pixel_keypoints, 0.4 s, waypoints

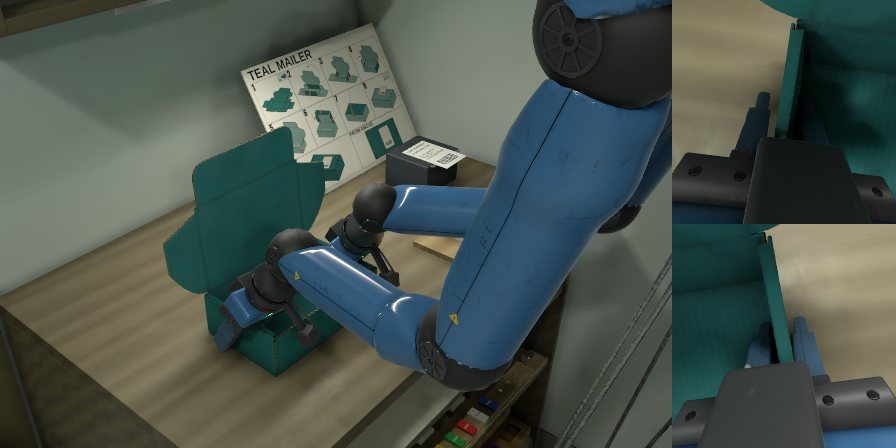R 0 84 1284, -28 48 83, 67 -52 53, 21. L -161 174 1135, -47 59 66, 66 -26 70, 29. Base. Camera 774, -1 -85 -53

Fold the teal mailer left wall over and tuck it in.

R520529504492583506506566503 L427620509405671505386685511 B500500500
